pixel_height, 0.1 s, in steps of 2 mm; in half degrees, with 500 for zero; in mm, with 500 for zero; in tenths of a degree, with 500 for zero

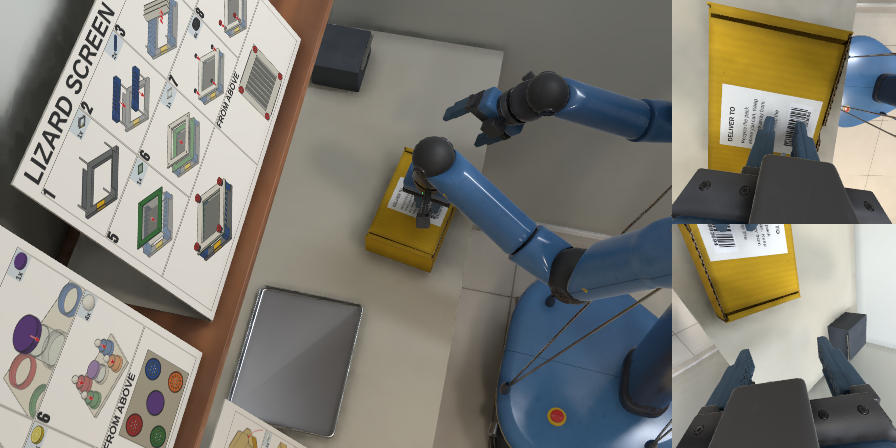R 213 1482 990, -56 80 23, -74 -61 30, 79. L 136 1548 855, 3 99 14, 92 3 -39, 24. Base. Camera 2506, -3 89 46, 100 3 0

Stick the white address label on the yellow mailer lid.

R466111516497500493515 L427203477 B500500500
